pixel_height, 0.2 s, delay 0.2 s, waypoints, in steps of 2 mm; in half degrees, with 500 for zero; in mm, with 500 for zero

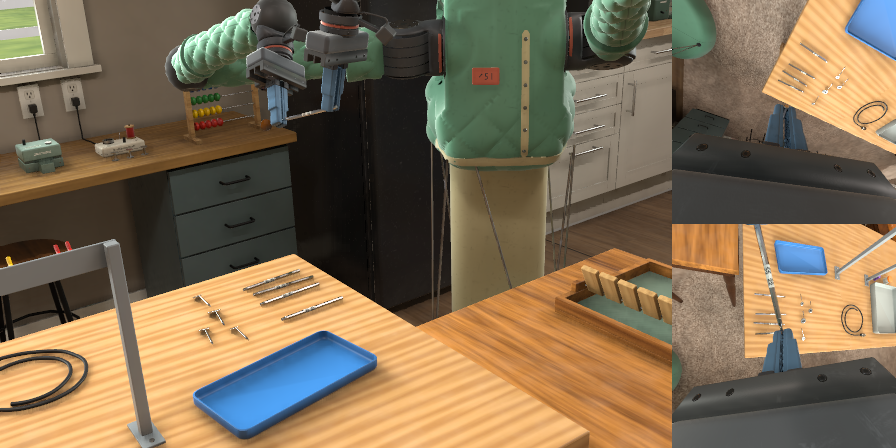R -124 306 1350, 2 79 -62, -64 -46 -61, 2. L -26 265 1270, -18 98 6, -64 -7 -77, 5. Camera 1402, -2 36 93, 100 6 0

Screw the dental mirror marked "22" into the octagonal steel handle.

R277118549533489474498 L332102568476509518495
